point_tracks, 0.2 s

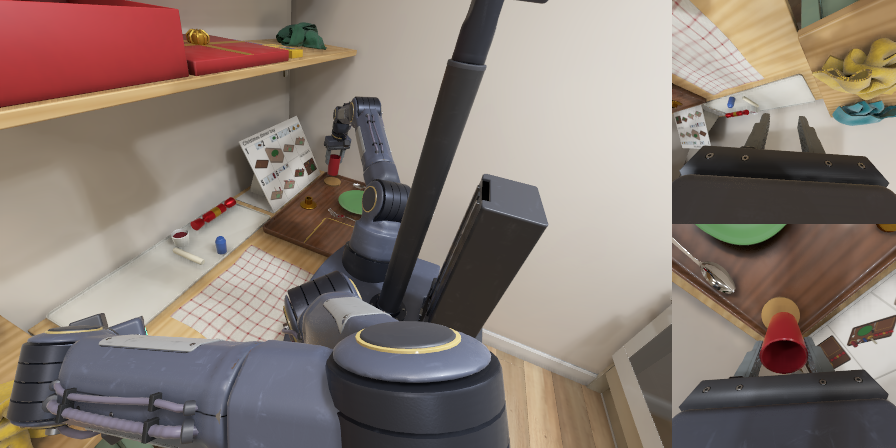R -10 -295 1413, -18 70 69, -90 17 -40, 57. L -351 183 472, -46 21 86, -82 26 -51, 40. Base. Camera 1472, 11 -80 -58
0: (337.7, 136.7, 1.330)
1: (340.2, 159.0, 1.429)
2: (325.3, 160.4, 1.398)
10: (91.6, 353.4, 0.368)
11: (85.2, 349.7, 0.457)
12: (131.6, 332.3, 0.487)
base: (0.000, 0.000, 0.000)

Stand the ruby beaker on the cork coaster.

0: (338.4, 137.7, 1.338)
1: (340.5, 159.8, 1.437)
2: (326.2, 161.2, 1.407)
10: (91.5, 353.6, 0.368)
11: (85.1, 349.9, 0.456)
12: (131.5, 332.5, 0.487)
